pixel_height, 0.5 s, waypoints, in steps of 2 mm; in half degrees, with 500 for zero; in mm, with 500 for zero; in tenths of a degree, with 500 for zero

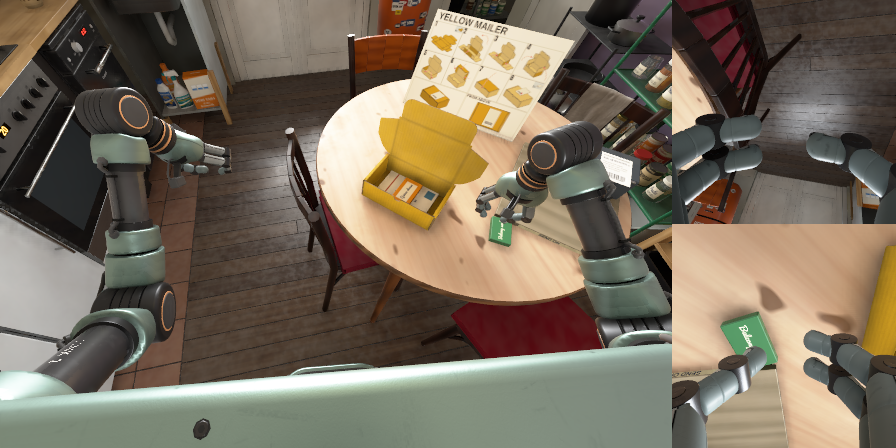R 383 528 370, 8 99 14, -81 -2 59, 27, tips 0 -22 144, 12 23 146, -12 22 146. L -283 463 453, 22 90 38, -97 23 2, 29, tips 0 24 129, 12 -23 130, -12 -22 130. Base. Camera 1395, 0 84 54, 100 0 0

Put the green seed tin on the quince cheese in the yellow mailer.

R515213424491473499542t500478501i500520501m500520500 L215168466500500500501t500500500i500500500m500500500 B500500500
